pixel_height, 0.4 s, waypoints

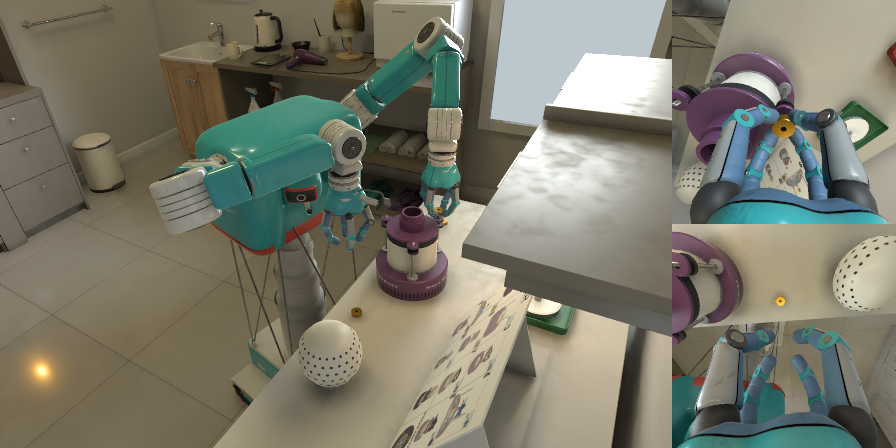R -11 559 797, 0 100 0, -99 0 -15, 31, tips 0 -23 123, 22 0 124, 0 22 123, -22 0 123. L 206 602 954, 0 100 -2, 68 1 73, 18, tips 0 16 123, 16 0 122, 0 -16 123, -16 0 122. Base. Camera 783, -3 55 84, 100 6 0

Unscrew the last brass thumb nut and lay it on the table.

R347237224500500500501t500500500i500500500m500500500r501500500 L438191225500512500485t500487493i482500490m500519490r518500490 B500500500
